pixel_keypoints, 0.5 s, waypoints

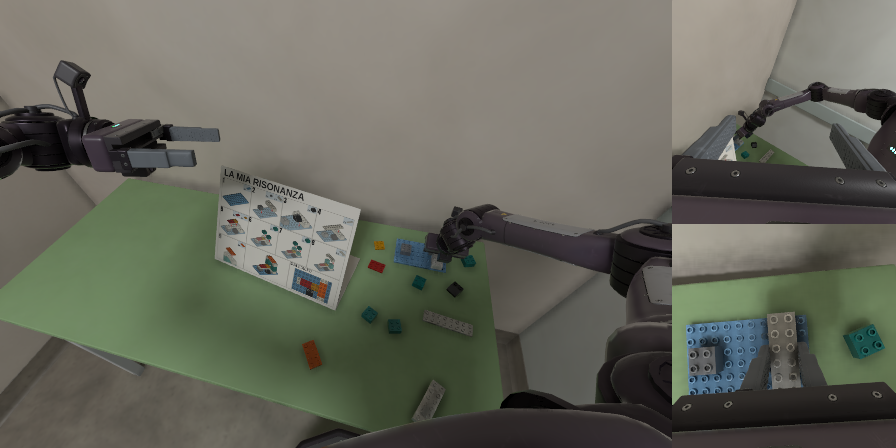R 317 90 884, 11 30 95, 97 18 -17, 30. L -199 -115 416, 100 0 10, 9 51 -85, 110. Base. Head -16 48. Camera 752, 0 -66 -75

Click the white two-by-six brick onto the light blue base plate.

R609532517596544511602546517 L275379496346403496376365497 B500500500
